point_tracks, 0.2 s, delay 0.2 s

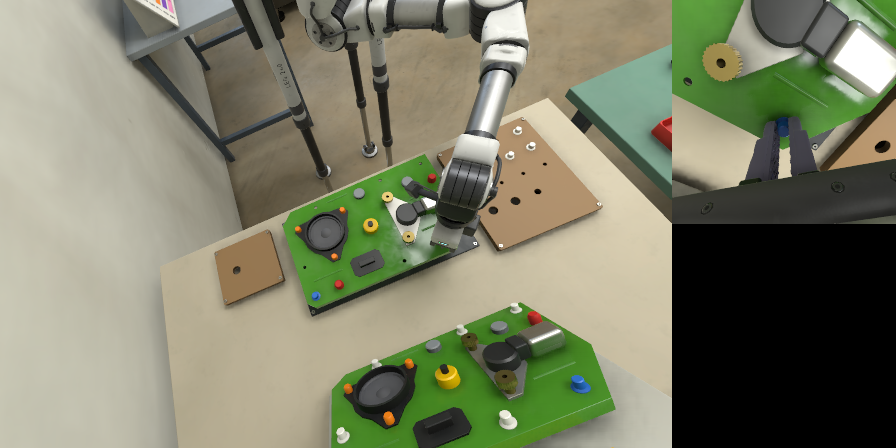R 236 28 666, 19 39 90, 41 -87 29, 12. Base. Camera 705, -20 -39 -90
0: (453.1, 212.6, 0.558)
1: (442.4, 242.5, 0.661)
2: (446.9, 229.7, 0.670)
base: (0.000, 0.000, 0.000)

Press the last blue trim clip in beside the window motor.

0: (453.6, 212.4, 0.556)
1: (442.1, 244.6, 0.658)
2: (448.1, 227.7, 0.670)
